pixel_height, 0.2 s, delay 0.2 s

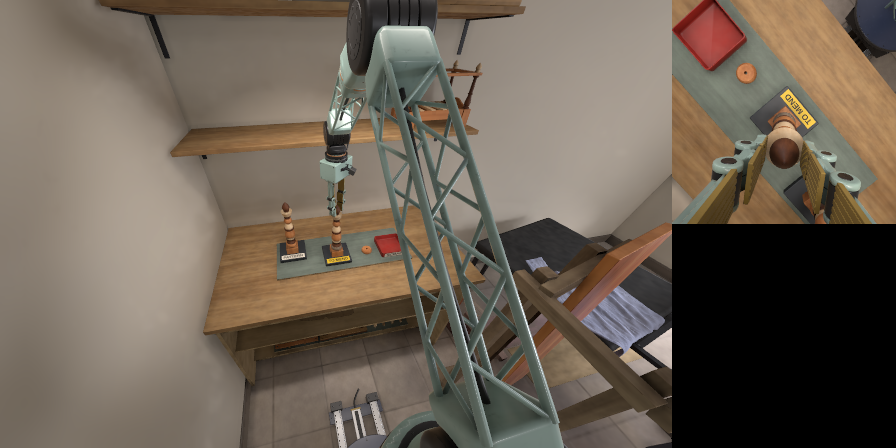R 2 609 867, 0 100 0, -60 0 -80, 44. Base. Camera 934, 0 63 78, 100 0 0

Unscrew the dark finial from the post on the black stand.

R335207325500556500485
